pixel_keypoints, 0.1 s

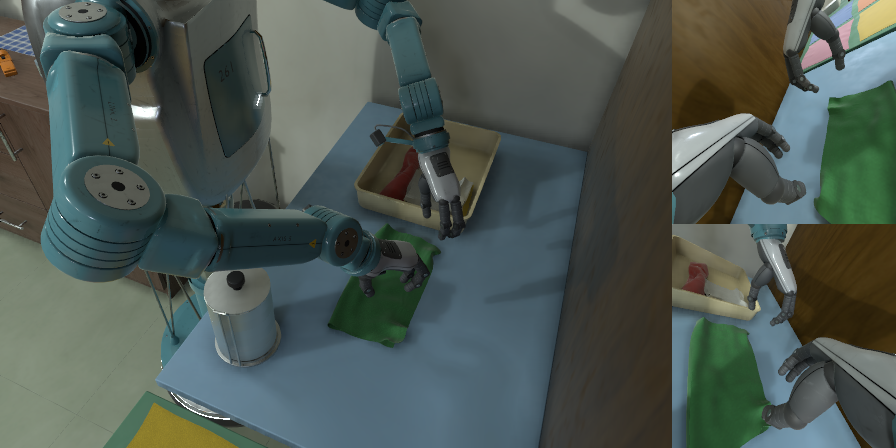R 86 101 853, 1 63 78, 95 -25 19, 48, tips 15 15 124, 22 78 125, 4 79 125. L 185 -3 959, 5 74 67, -40 -60 69, 47, tips 15 -16 124, 21 -78 125, 4 -78 126. Base. Camera 1582, 0 -72 -70

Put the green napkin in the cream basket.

R554516503527592501566570508t500498500i500501500m500502500 L601419492588479496604517490t501501500i500498500m500498500 B500500500
